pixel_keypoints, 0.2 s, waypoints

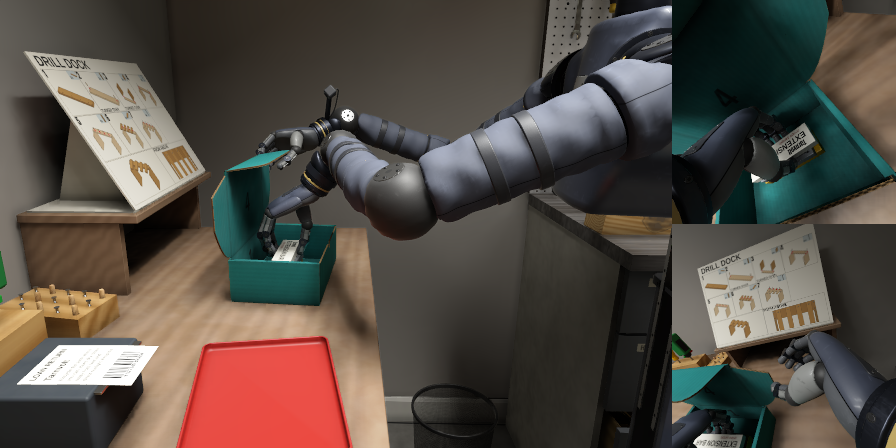R -144 -139 1101, -34 74 -58, -94 -21 27, 31, tips 15 24 124, 21 70 125, 4 70 125, -12 70 122, -28 72 109. L -94 47 961, 0 96 28, 99 3 -11, 32, tips 15 -24 124, 21 -72 126, 4 -71 125, -13 -71 121, -27 -68 109. Base. Camera 339, 0 -96 -27

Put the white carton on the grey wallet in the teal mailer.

R456358500447411500424404501t500500500i500500500m500500500r500500500l500500500 L450447501466537500438535501t500502500i500497500m500497500r500497500l500497500 B500500500
